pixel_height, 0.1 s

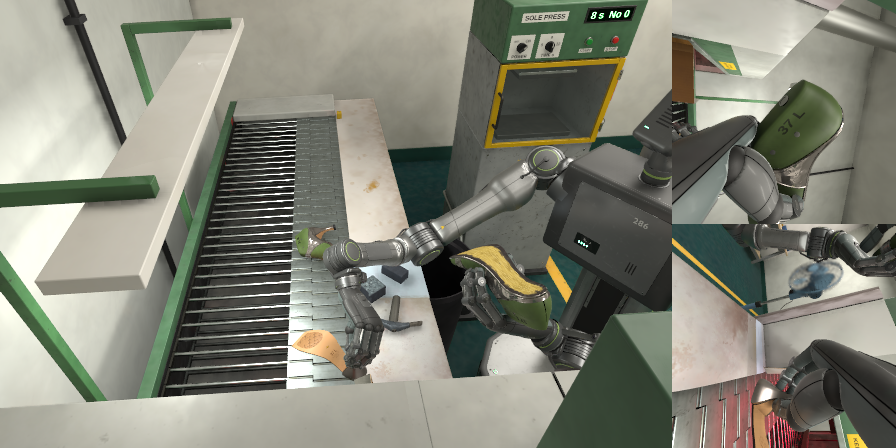R 9 915 601, -33 74 -58, 73 -18 -65, 9, tips 19 45 147, 26 75 149, 5 68 149, -15 66 145, -33 68 130. L 275 610 587, -32 -70 64, 91 -4 42, 56, tips 18 -17 148, 25 -89 150, 5 -92 149, -15 -88 145, -33 -87 130. Camera 1061, -2 64 77, 100 4 0

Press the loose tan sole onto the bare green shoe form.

R364338206496507495491t501529488i499481493m501489495r500500500l500500500 L492268452500500500485t503465492i499521496m500512497r500502500l500500500
